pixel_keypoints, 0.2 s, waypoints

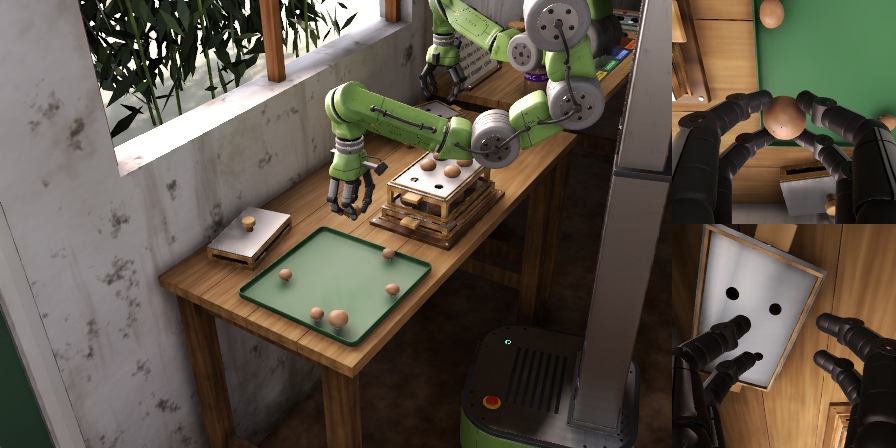R 312 -384 2118, 6 84 54, 80 28 -52, 54, tips 18 -35 147, 18 35 147, -18 35 147, -18 -35 147. L 36 -34 1617, 4 85 53, -59 45 -67, 18, tips 19 17 146, 18 -17 146, -18 -15 146, -18 17 146. Base. Camera 960, -5 -84 -54

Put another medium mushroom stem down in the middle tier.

R606244500595300499615307501t500500500i500500500m500500500r500499500 L530383514529456517535450511t500496499i500506498m500506498r500494498 B500500500
